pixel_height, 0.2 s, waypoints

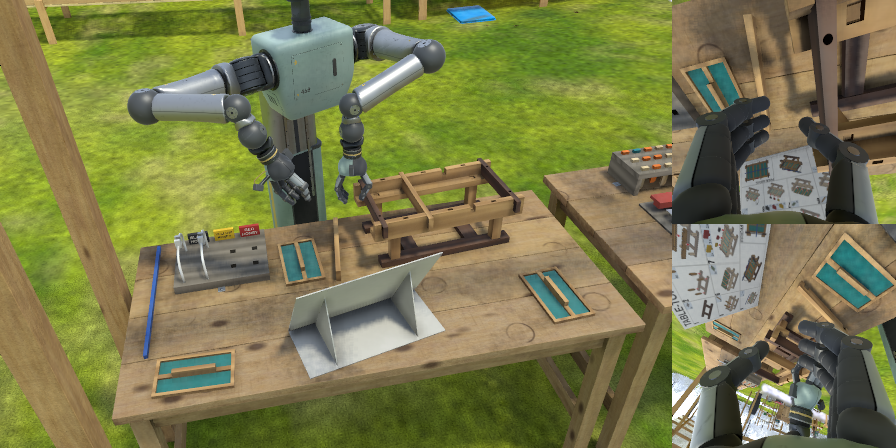R -154 899 1386, 47 88 4, -67 32 67, 34, tips 0 -27 145, 23 25 146, 0 25 146, -23 25 146. L -2 1036 1579, -2 100 -7, 100 1 -9, 33, tips 0 27 145, 23 -25 146, 0 -24 146, -23 -25 147. Base. Camera 1251, -3 59 81, 100 6 0

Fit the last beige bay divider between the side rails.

R270198378514521488499t500500500i500499500m500500500r500500500 L337221132505490498501t500500500i500500500m500500500r500500500 B500499500
